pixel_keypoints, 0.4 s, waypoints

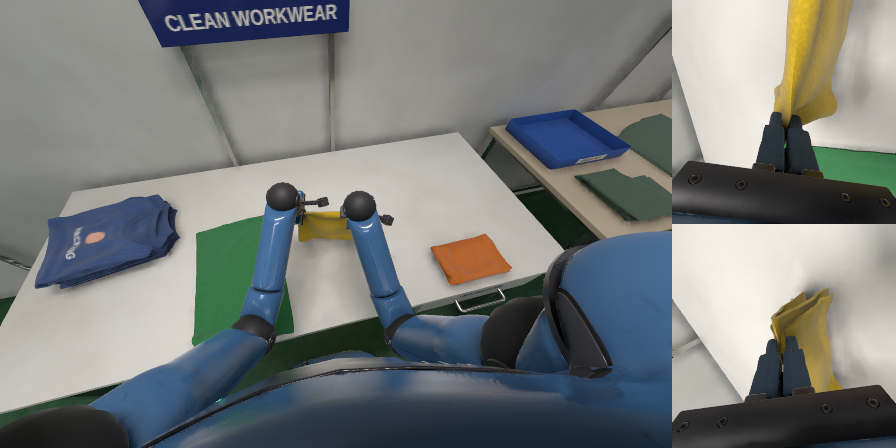R 60 -23 774, 3 8 100, -8 99 -8, 8. L -116 -35 783, 4 12 99, -8 99 -12, 8. Base. Head -12 55. Camera 1596, 0 -57 -82

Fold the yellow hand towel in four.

R520462528514467523514475525 L457473491461484495461476491 B500500500
